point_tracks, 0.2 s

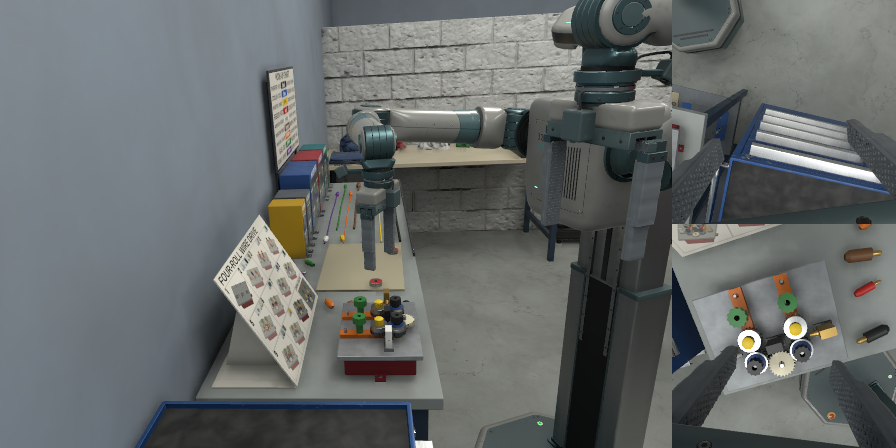R 100 72 1119, 5 94 32, 49 -31 82, 96. L 328 10 639, 6 94 33, 30 30 -90, 128. Base. Camera 684, -5 -94 -33
0: (377.9, 204.4, 1.080)
1: (368.1, 264.3, 1.072)
2: (389.1, 246.0, 1.166)
10: (597.9, 138.2, 0.600)
11: (635.5, 250.1, 0.572)
12: (547.2, 214.3, 0.706)
base: (0.000, 0.000, 0.000)

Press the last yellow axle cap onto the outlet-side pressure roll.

0: (378.2, 198.0, 1.071)
1: (365.7, 260.8, 1.051)
2: (391.8, 238.4, 1.168)
10: (597.4, 137.9, 0.601)
11: (635.0, 249.6, 0.573)
12: (546.8, 214.0, 0.707)
